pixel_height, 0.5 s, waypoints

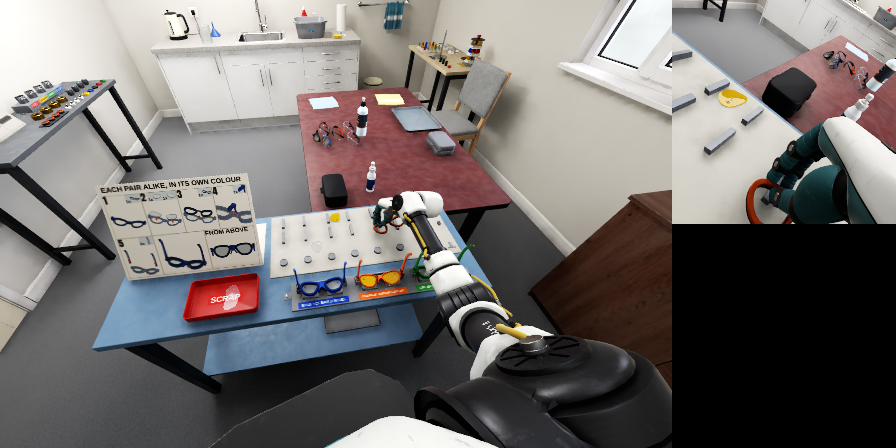R 148 657 608, -22 97 2, -39 -11 91, 0, tips 14 40 124, 24 53 125, 6 55 125, -10 43 56, -22 42 51. Base. Head -23 47. Camera 714, 0 74 68, 100 1 0

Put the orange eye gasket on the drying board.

R377222059500500500501t504523490i497487494m500491495r500500500l501500500 B500487508
